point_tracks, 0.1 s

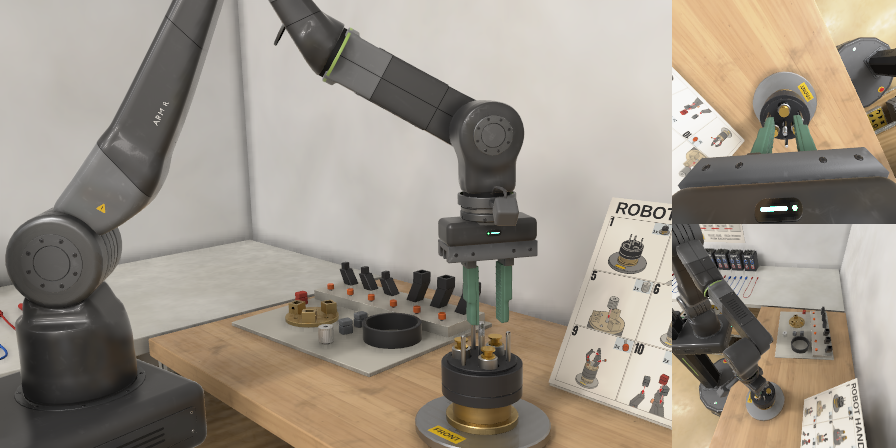R 189 110 935, 5 98 20, -99 7 -12, 27. Base. Camera 466, -4 -98 -19
0: (486.3, 216.6, 0.912)
1: (505.2, 309.5, 0.938)
2: (468.8, 312.7, 0.932)
base: (0.000, 0.000, 0.000)

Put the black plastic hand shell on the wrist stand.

0: (485.1, 217.1, 0.915)
1: (503.7, 309.6, 0.941)
2: (467.5, 312.8, 0.936)
